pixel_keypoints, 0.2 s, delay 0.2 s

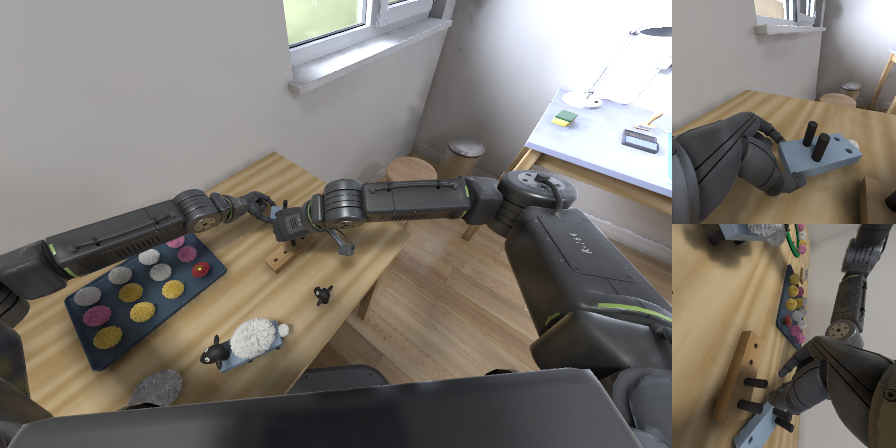R -105 22 527, -17 10 98, -95 25 -19, 12, tips 12 22 105, 13 56 106, 6 36 62, -8 33 55, -18 33 50. L -177 -28 627, 59 45 67, 7 80 -60, 26, tips 15 -12 104, 14 -64 105, 5 -37 53, -9 -36 47, -18 -35 43. Base. Camera 517, 0 -61 -79

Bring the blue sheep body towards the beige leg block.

R454512534460515525450518528t500500500i500500500l500500500 L398448501436490508437477493t502462487i504537485m500500500r500500500l500500500 B500500500
